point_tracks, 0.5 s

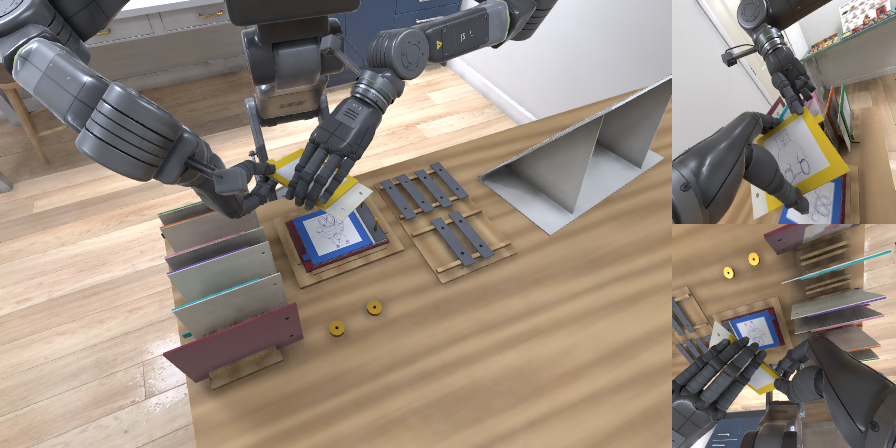R -104 -75 538, 49 -41 77, -18 81 55, 0, tips 16 40 124, 24 55 125, 8 53 125, -10 43 55, -22 42 51. L -31 -71 570, -30 72 63, 48 -45 75, 96, tips 15 19 121, 21 -113 121, 4 -111 122, -12 -111 119, -28 -107 100. Base. Camera 556, 0 -62 -79
0: (205.9, 202.9, 0.446)
1: (267.2, 167.9, 0.533)
2: (266.3, 179.6, 0.544)
3: (0.016, 0.040, 0.124)
4: (0.024, 0.055, 0.125)
5: (0.008, 0.053, 0.125)
6: (-0.010, 0.043, 0.055)
7: (-0.022, 0.042, 0.051)
10: (338.9, 110.9, 0.494)
11: (333.3, 167.0, 0.613)
12: (295.8, 193.1, 0.526)
13: (0.015, 0.019, 0.121)
14: (0.021, -0.113, 0.121)
15: (0.004, -0.111, 0.122)
16: (-0.012, -0.111, 0.119)
17: (-0.028, -0.107, 0.100)
base: (0.000, 0.000, 0.000)

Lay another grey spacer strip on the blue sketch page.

0: (206.0, 202.8, 0.446)
1: (267.3, 167.7, 0.532)
2: (266.4, 179.4, 0.544)
3: (0.017, 0.066, 0.112)
4: (0.021, 0.044, 0.121)
5: (0.005, 0.041, 0.119)
7: (-0.022, 0.042, 0.050)
10: (339.3, 111.1, 0.495)
11: (333.7, 167.2, 0.614)
12: (296.2, 193.3, 0.527)
13: (0.015, -0.008, 0.126)
14: (0.021, -0.100, 0.125)
15: (0.004, -0.106, 0.123)
16: (-0.012, -0.106, 0.122)
17: (-0.028, -0.104, 0.102)
base: (0.000, 0.000, 0.001)
